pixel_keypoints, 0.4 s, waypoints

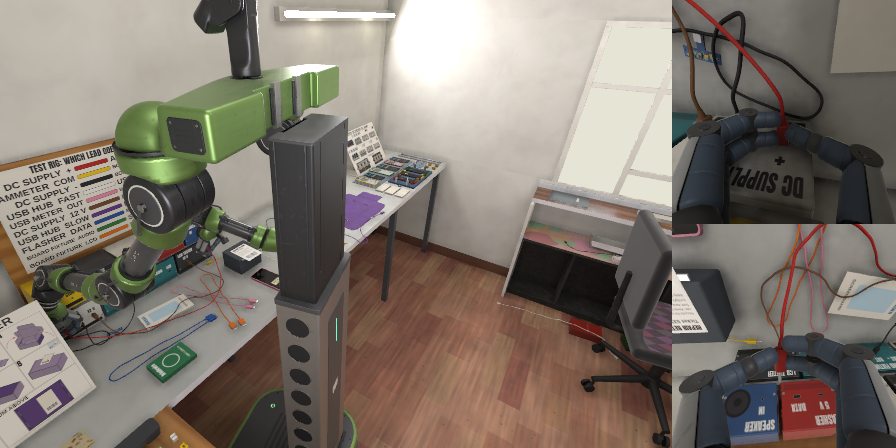R -488 110 1386, -29 77 56, -48 39 -78, 4, tips 0 -14 128, 12 7 131, -12 7 131. L -873 359 1175, 2 75 66, -65 51 -56, 3, tips 0 10 127, 12 -11 131, -12 -11 132. Base. Camera 1757, 2 -86 -50

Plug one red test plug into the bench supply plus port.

R376505500374540497371542504t500507497i500495497m500493496 L213631499230664501235660497t500488492i500512493m500513492 B500500500
